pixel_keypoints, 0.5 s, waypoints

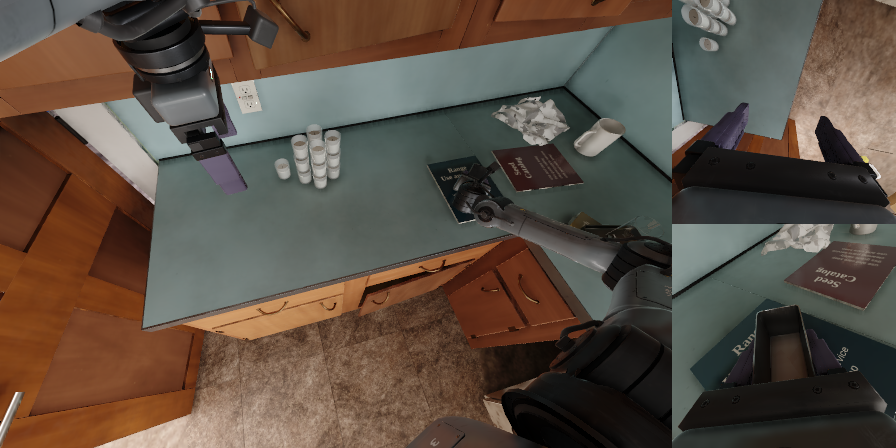R 478 -155 870, 50 -40 77, 82 49 -28, 59. L -147 -95 344, 2 45 89, 30 85 -43, 94. Base. Camera 729, 0 -48 -87

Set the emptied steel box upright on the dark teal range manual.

R631451516618426520650447509 L342264500398444500388354500 B500500500
